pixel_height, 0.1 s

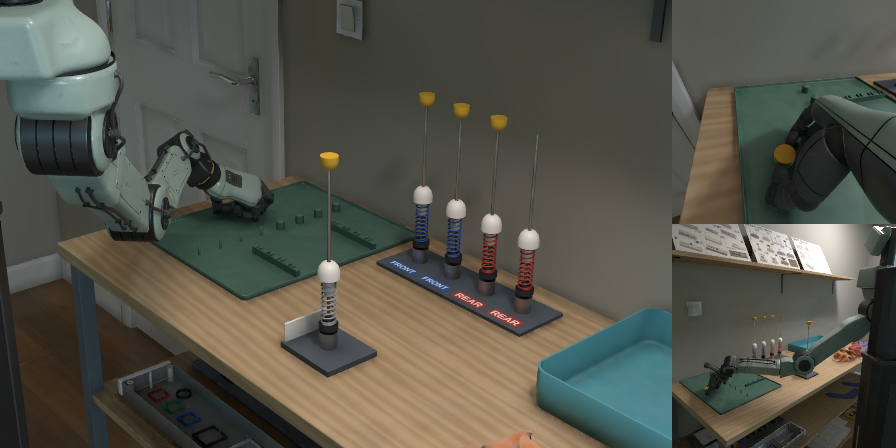R -203 939 2196, -4 87 50, 100 0 8, 22, tips 22 28 129, 22 85 130, 8 52 90, -13 49 80. Base. Camera 947, 0 40 92, 100 -1 0

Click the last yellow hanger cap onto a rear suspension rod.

R241211008500500500494t500504500i500495500m500500500r500500500 B500500500
